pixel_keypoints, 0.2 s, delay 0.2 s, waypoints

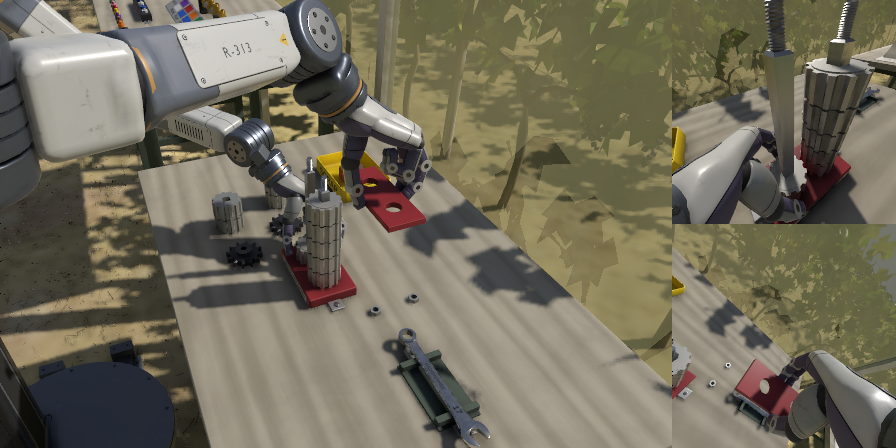R 58 -39 669, 4 87 50, 92 -23 33, 45, tips 15 16 124, 23 76 126, 7 76 125, -10 43 56, -22 41 51. L -42 41 988, 5 99 9, -99 6 -12, 67, tips 15 -3 125, 24 -85 126, 6 -86 126, -10 -42 58, -22 -41 52. Base. Camera 677, 1 -79 -61

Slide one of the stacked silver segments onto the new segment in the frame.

R545311500527457503561445497t501521496i499489498m499491498r500500499l501499501 L469410520448508519498503519t500501500i500495500m500495500r500501505l500501504 B500501500
